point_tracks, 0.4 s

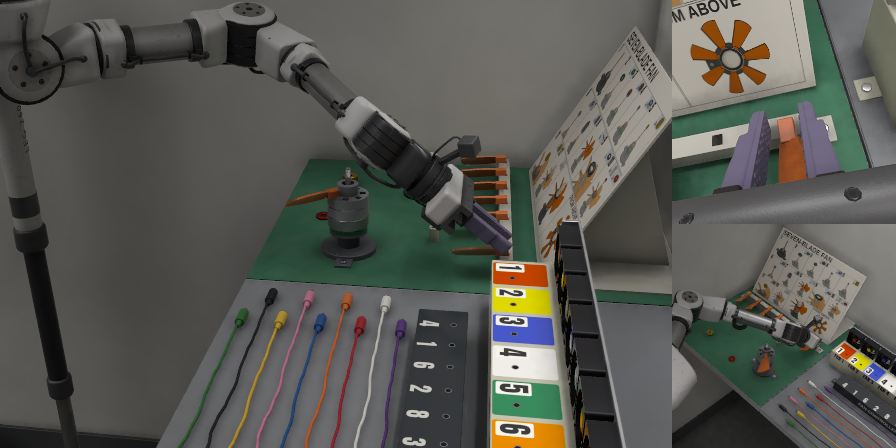R 236 22 1282, 78 61 15, -16 42 -89, 23. Base. Camera 1437, -1 -91 -42
0: (436.6, 186.6, 1.265)
1: (500.4, 232.2, 1.301)
2: (500.4, 245.4, 1.263)
base: (0.000, 0.000, 0.000)

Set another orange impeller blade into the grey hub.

0: (436.6, 186.6, 1.265)
1: (500.4, 235.6, 1.291)
2: (500.4, 241.8, 1.273)
